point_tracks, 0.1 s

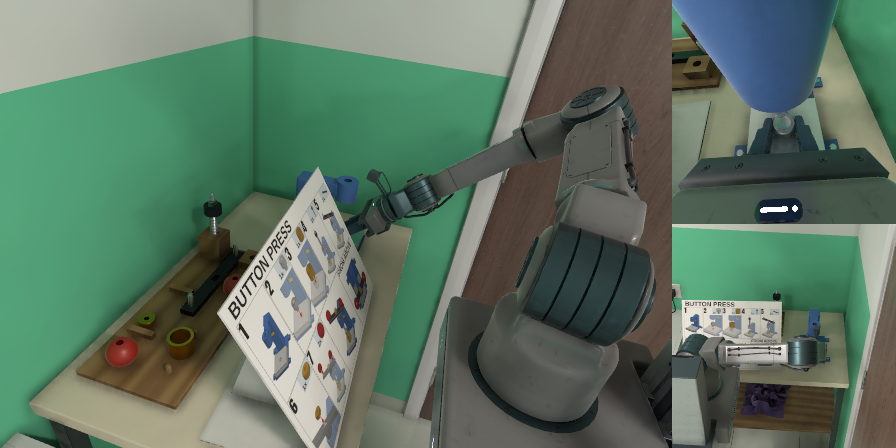R 18 15 1030, -79 38 48, 27 -49 83, 31. Base. Camera 594, 11 -84 -52
0: (382.7, 209.9, 0.972)
1: (339.6, 234.1, 1.009)
2: (344.8, 223.9, 1.051)
base: (0.000, 0.000, 0.000)

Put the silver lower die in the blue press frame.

0: (382.5, 211.0, 0.973)
1: (338.7, 236.6, 1.005)
2: (345.4, 223.5, 1.058)
